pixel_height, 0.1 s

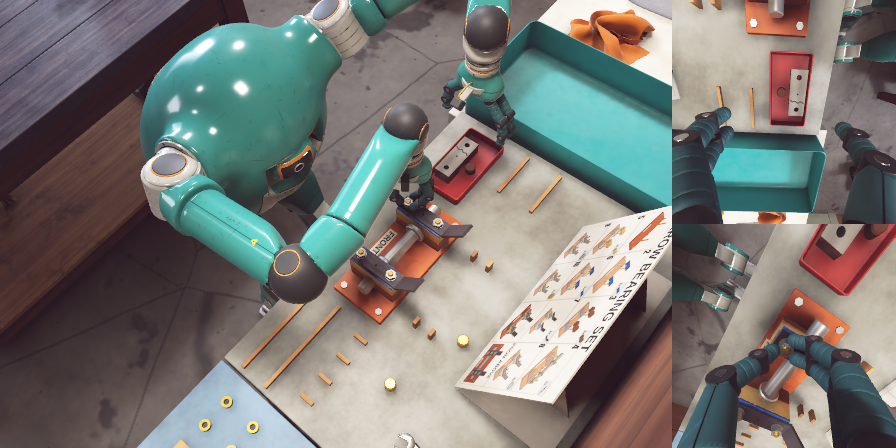R 19 1108 680, -1 100 1, 99 1 -11, 9, tips 0 -13 145, 12 12 146, -12 13 146. L 158 1034 806, 0 100 0, -74 -1 67, 115, tips 0 66 145, 12 -65 147, -12 -65 147. Base. Camera 1209, -9 86 49, 99 11 0

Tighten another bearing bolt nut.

R406198102500555500491t500507497i500496498m500495498 L475118175500500500501t500500500i500500500m500500500
